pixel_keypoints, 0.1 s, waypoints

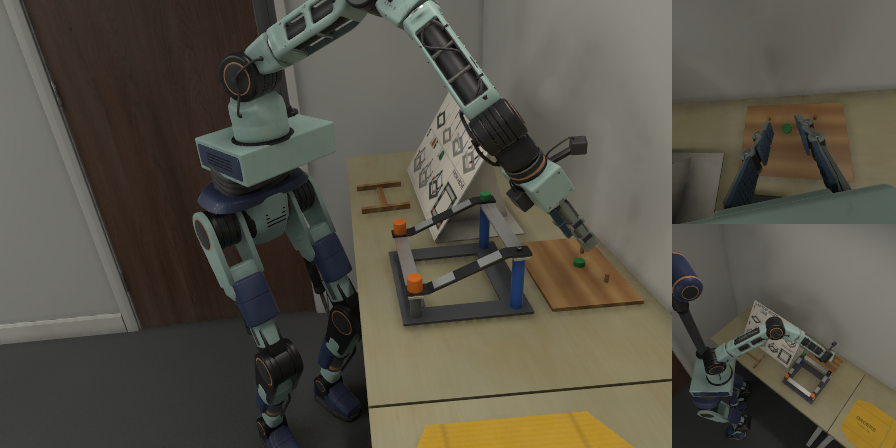R 433 16 920, 65 59 48, 24 44 -87, 41. Base. Camera 566, -11 -88 -46

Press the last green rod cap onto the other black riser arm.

R707455503728505502750528502 B500500500
